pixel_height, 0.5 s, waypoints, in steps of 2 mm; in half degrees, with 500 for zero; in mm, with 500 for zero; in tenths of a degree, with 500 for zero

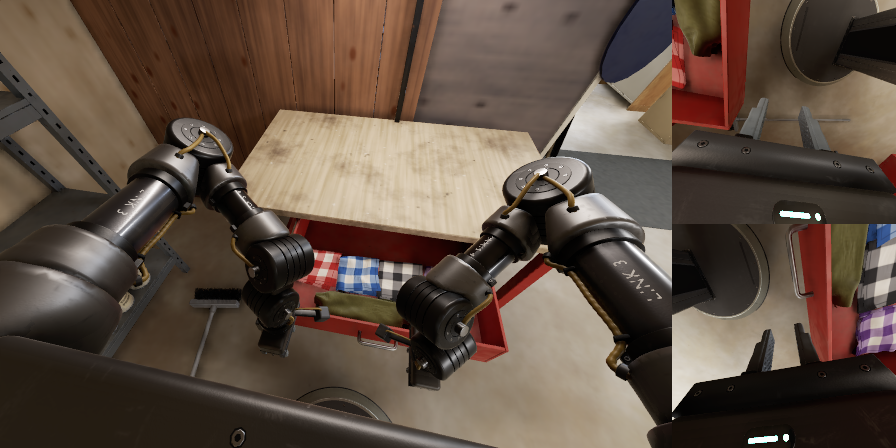R 170 635 128, 2 99 10, 18 -10 98, 30. L -113 618 167, -1 100 -6, -18 -6 -98, 44. Base. Camera 1458, 0 77 64, 100 0 0

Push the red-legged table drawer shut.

R381349397522500496496 L286339420500500500500 B500500500
